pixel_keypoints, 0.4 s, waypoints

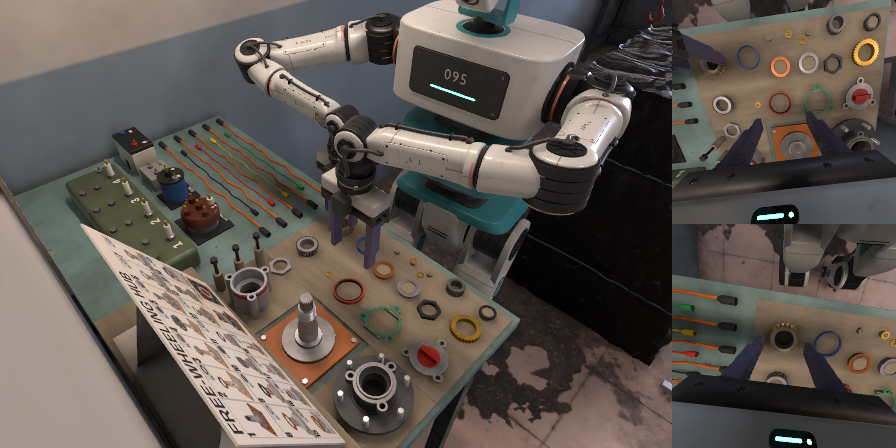R 13 -28 1120, -1 73 68, 69 50 -52, 74. L 34 51 892, 0 73 68, 70 48 -52, 80. Base. Camera 1602, 1 -73 -68

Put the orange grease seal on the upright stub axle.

R505426503491470502517497502 L513527597528603591496565587 B500500500
